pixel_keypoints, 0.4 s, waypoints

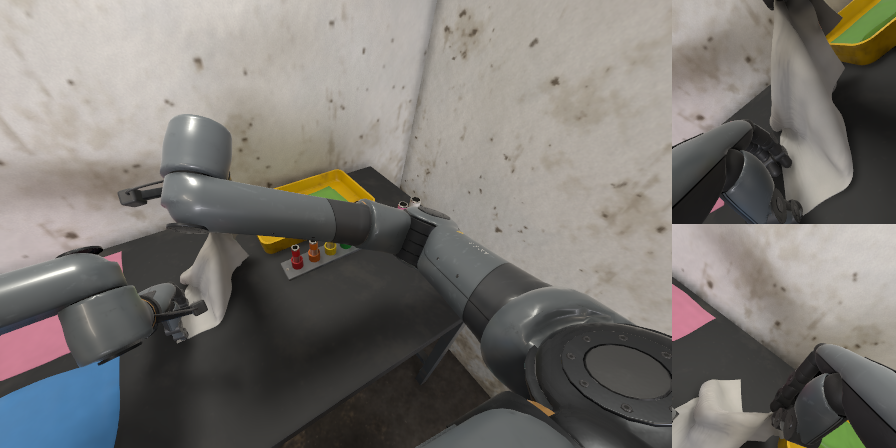R -241 -3 510, -3 73 68, -50 -60 62, 0, tips 15 35 122, 23 45 123, 6 46 124, -13 48 121. L -307 193 520, 0 72 69, 49 60 -63, 38, tips 15 -19 124, 26 -74 125, 6 -74 124, -15 -74 121. Base. Camera 1311, 0 -74 -68

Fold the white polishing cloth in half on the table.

R360425481382510484380500484t505528488i499483491m500491495r500500500 L316616461348687459345641473t502509500i500501500m500500500r500500500 B500500500
